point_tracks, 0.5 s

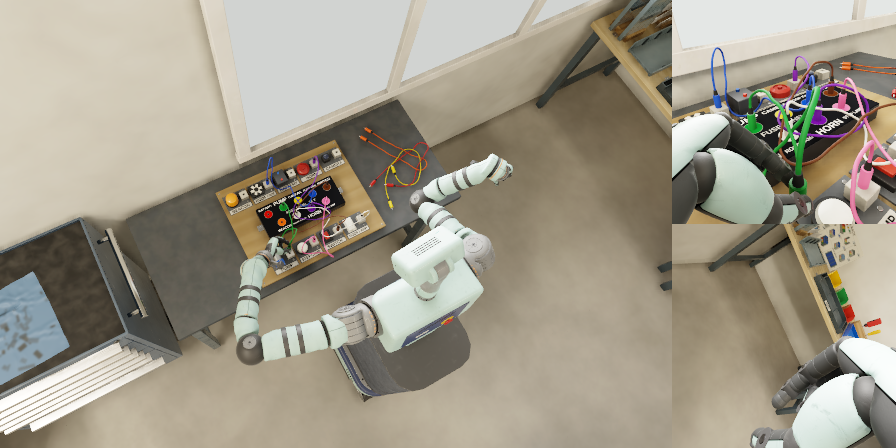R 604 -158 1843, 9 52 85, 79 -56 26, 11, tips 13 23 104, 13 55 105, 5 37 62. L -174 85 1826, 61 15 78, 17 93 -31, 1, tips 13 -30 105, 14 -50 106, 6 -38 52. Base. Camera 2694, 7 -33 -94
0: (506.4, 159.6, 1.740)
1: (496.7, 182.2, 1.839)
2: (502.6, 177.8, 1.846)
3: (0.013, 0.023, 0.104)
4: (0.013, 0.055, 0.105)
5: (0.005, 0.037, 0.062)
10: (263.4, 242.5, 1.733)
11: (287.6, 249.1, 1.823)
12: (286.8, 243.5, 1.830)
13: (0.013, -0.030, 0.105)
14: (0.014, -0.050, 0.106)
15: (0.006, -0.038, 0.052)
base: (0.000, 0.000, 0.000)

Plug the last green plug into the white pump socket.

0: (506.4, 159.6, 1.740)
1: (496.8, 182.2, 1.839)
2: (502.7, 177.8, 1.846)
4: (0.013, 0.056, 0.105)
10: (263.7, 243.0, 1.738)
11: (287.9, 249.3, 1.828)
12: (287.1, 244.1, 1.834)
13: (0.015, -0.042, 0.101)
14: (0.014, -0.040, 0.102)
